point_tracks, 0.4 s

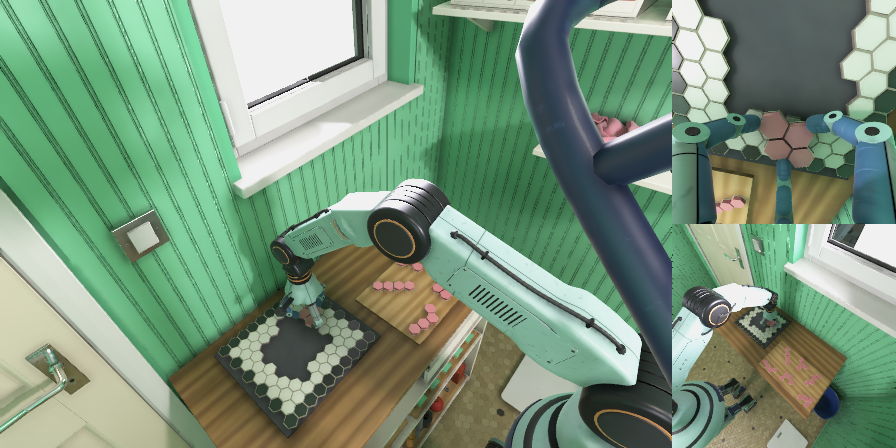R -69 244 985, 13 78 62, -46 -50 73, 56, tips 0 -37 140, 31 17 138, -31 18 137. Base. Camera 872, -9 -75 -65
0: (301.3, 283.7, 0.912)
1: (315.4, 323.8, 0.958)
2: (303.7, 304.4, 1.013)
3: (0.000, -0.037, 0.140)
4: (0.031, 0.017, 0.138)
5: (-0.031, 0.018, 0.137)
base: (0.000, 0.000, 0.000)

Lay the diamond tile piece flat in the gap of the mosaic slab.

0: (275.7, 288.7, 0.918)
1: (285.6, 327.8, 0.967)
2: (284.1, 309.8, 1.015)
3: (0.000, -0.032, 0.139)
4: (0.023, 0.013, 0.136)
5: (-0.023, 0.014, 0.135)
